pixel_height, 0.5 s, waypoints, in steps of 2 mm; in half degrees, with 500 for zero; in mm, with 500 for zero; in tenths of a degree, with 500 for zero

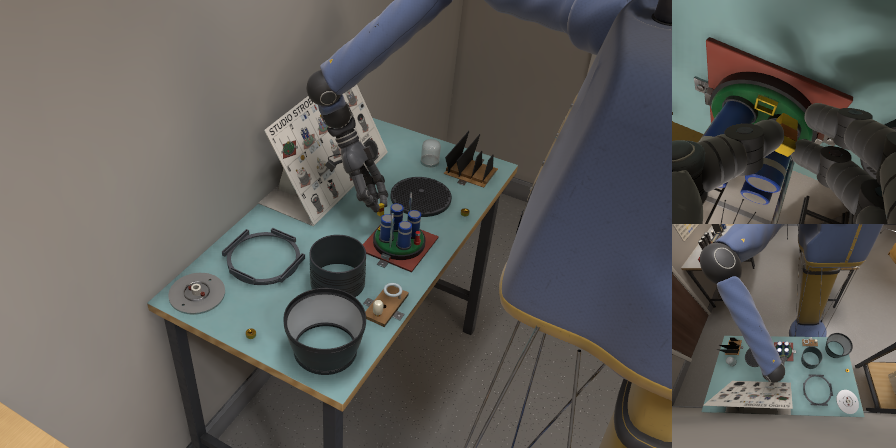R 109 1224 1526, 40 83 -38, 33 26 91, 10, tips 0 -12 174, 15 25 178, -15 16 179. Base. Camera 2070, 0 65 76, 100 0 0

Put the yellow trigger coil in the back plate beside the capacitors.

R375211423499463497490t500516492i500500500m500478490 B500500500
